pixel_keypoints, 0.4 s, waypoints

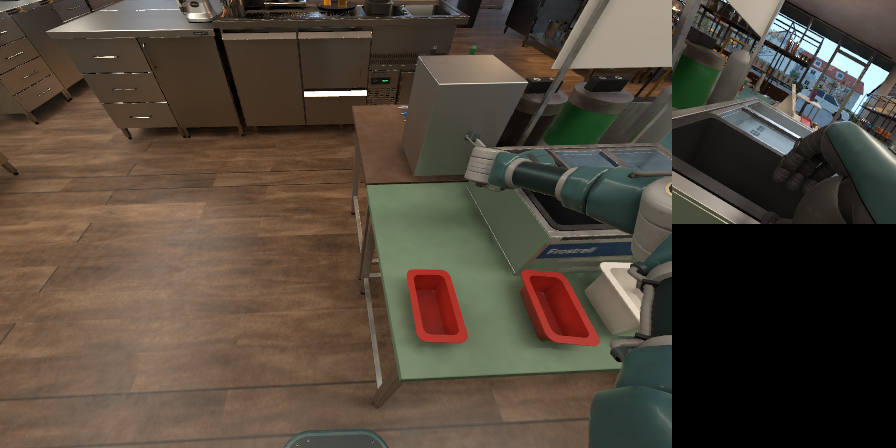R 506 -124 695, 52 32 80, 82 -46 -35, 27, tips 15 25 124, 21 67 125, 4 68 125, -12 69 121, -27 69 109. Base. Head -2 49. Camera 643, 0 -66 -75

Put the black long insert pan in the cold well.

R691392499675438504702419494t500486500i500506501m500505500r499504500l500506500 B500500500
